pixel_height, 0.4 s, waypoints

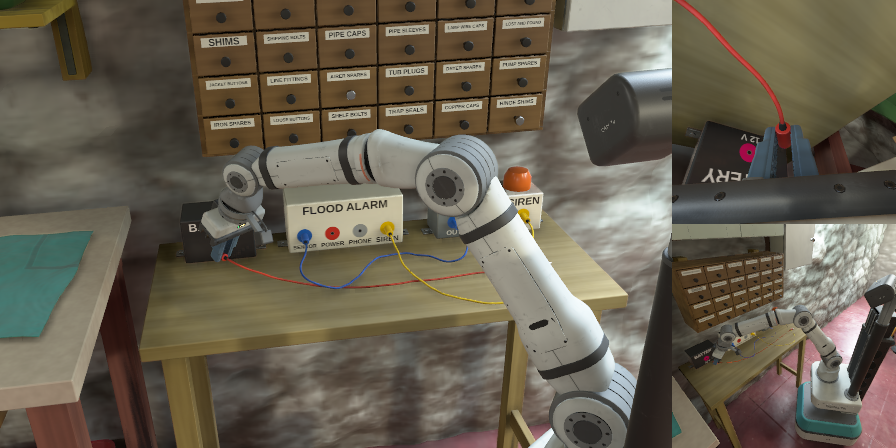R -241 614 1149, -35 87 34, -70 -1 -71, 13. Base. Camera 694, -1 44 90, 100 3 0

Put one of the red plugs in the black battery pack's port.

R217251059499554501487 B500500500
